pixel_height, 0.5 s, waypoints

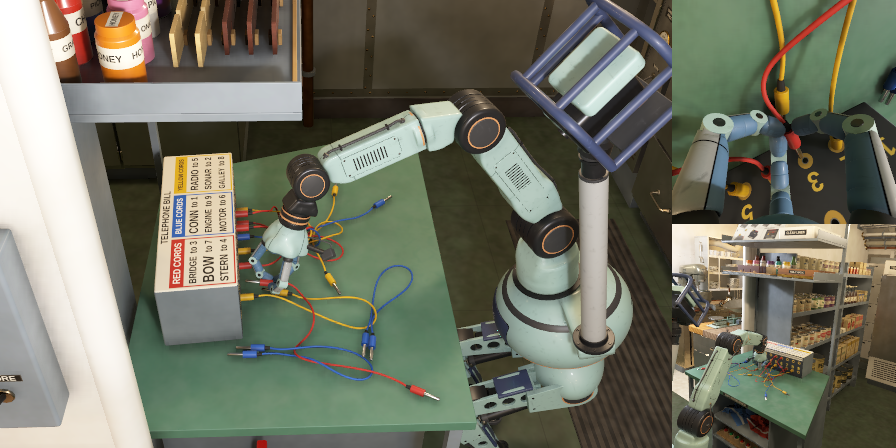R -115 1092 1074, -30 92 -26, -64 -40 -66, 6, tips 0 -7 130, 11 11 132, -10 -1 130. Base. Camera 1112, 1 65 76, 100 -2 0

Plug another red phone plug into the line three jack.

R263285021500499501494t500510493i483486485m515497489 B500501500
